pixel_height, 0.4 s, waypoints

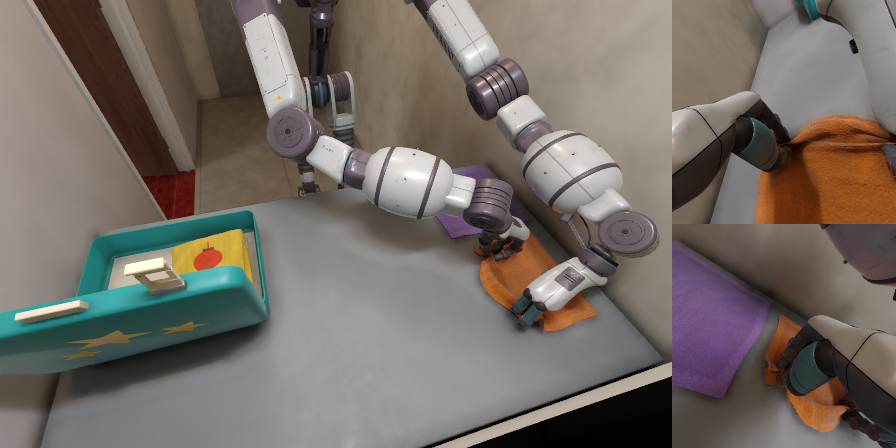R 424 668 473, 0 100 0, 99 0 17, 2, tips 21 48 152, 30 70 154, 6 70 154. L 450 668 311, 0 100 0, 83 0 56, 0, tips 23 -47 152, 30 -69 154, 6 -67 152. Base. Camera 690, 1 76 65, 100 -2 0

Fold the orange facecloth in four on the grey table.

R489250030500500500498t503521492i499484494m500492497 L524308031500499500499t501479492i500516494m500503499 B500500500
